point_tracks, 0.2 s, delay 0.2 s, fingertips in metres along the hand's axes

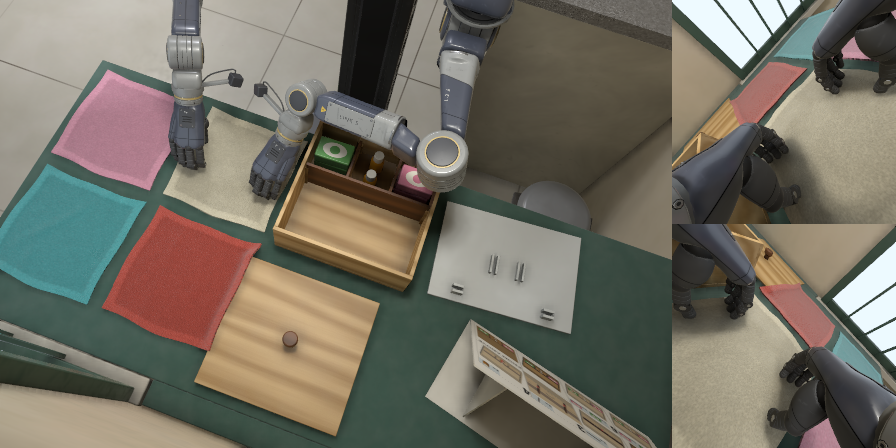R -309 -169 1234, -6 34 94, -7 94 -35, 47, tips 15 16 124, 21 78 125, 4 78 125, -12 78 122, -27 81 110. L -152 -107 1223, -6 35 94, 61 -73 31, 48, tips 15 -15 124, 21 -78 125, 4 -78 125, -13 -79 122, -27 -80 109. Base. Camera 1130, 7 -36 -93
0: (191.4, 123.3, 1.121)
1: (203.8, 137.5, 1.245)
2: (199.3, 163.1, 1.222)
3 thumb: (0.015, 0.016, 0.124)
4 index: (0.021, 0.078, 0.125)
5 middle: (0.004, 0.078, 0.125)
6 ring: (-0.012, 0.078, 0.122)
7 little: (-0.027, 0.081, 0.110)
10: (265.5, 151.8, 1.111)
11: (278.4, 166.2, 1.233)
12: (259.2, 186.9, 1.213)
13 thumb: (0.015, -0.015, 0.124)
14 index: (0.021, -0.078, 0.125)
15 middle: (0.004, -0.078, 0.125)
16 ring: (-0.013, -0.079, 0.122)
17 little: (-0.027, -0.080, 0.109)
base: (0.000, 0.000, 0.000)

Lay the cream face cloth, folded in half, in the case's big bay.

0: (191.6, 124.1, 1.124)
1: (203.5, 140.4, 1.246)
2: (199.9, 161.4, 1.227)
3 thumb: (0.015, 0.028, 0.123)
4 index: (0.021, 0.072, 0.125)
5 middle: (0.004, 0.074, 0.125)
6 ring: (-0.012, 0.071, 0.122)
7 little: (-0.027, 0.073, 0.110)
10: (265.7, 152.3, 1.113)
11: (274.2, 171.2, 1.231)
12: (263.8, 182.5, 1.219)
13 thumb: (0.016, -0.038, 0.120)
14 index: (0.021, -0.066, 0.124)
15 middle: (0.004, -0.070, 0.124)
16 ring: (-0.013, -0.071, 0.121)
17 little: (-0.027, -0.073, 0.109)
